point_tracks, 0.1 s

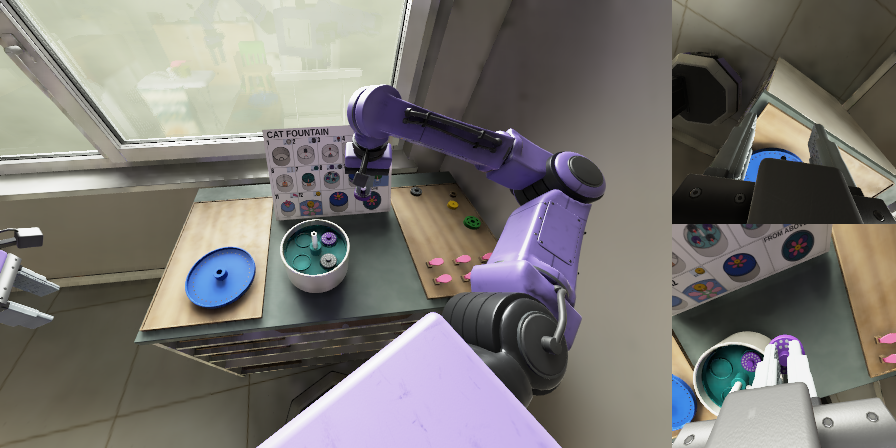R 70 -95 569, 2 46 89, 100 5 -5, 13. L -550 149 418, 0 64 77, -51 -66 55, 58. Base. Head -32 50. Camera 613, 0 -64 -77
0: (367.6, 150.0, 0.462)
1: (356.0, 185.3, 0.569)
2: (368.8, 185.8, 0.568)
10: (-43.1, 272.7, 0.326)
11: (44.4, 286.1, 0.439)
12: (35.5, 322.0, 0.396)
base: (0.000, 0.000, 0.000)
head: (-0.567, 0.873)

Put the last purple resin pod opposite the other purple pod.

0: (335.3, 149.9, 0.405)
1: (331.7, 189.6, 0.512)
2: (340.5, 189.9, 0.511)
10: (-43.3, 272.8, 0.326)
11: (44.3, 286.1, 0.439)
12: (35.5, 322.0, 0.396)
head: (-0.566, 0.874)
